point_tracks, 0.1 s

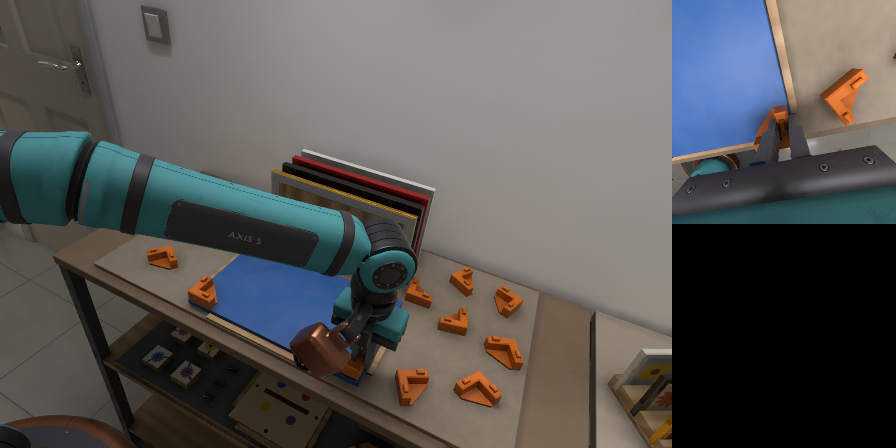R 45 226 720, -8 82 57, 89 32 -33, 14. Camera 645, 8 -82 -57
0: (370.7, 306.0, 0.651)
1: (352.6, 351.5, 0.726)
2: (370.8, 360.0, 0.714)

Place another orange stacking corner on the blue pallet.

0: (370.5, 308.9, 0.655)
1: (356.2, 355.7, 0.726)
2: (366.9, 360.7, 0.720)
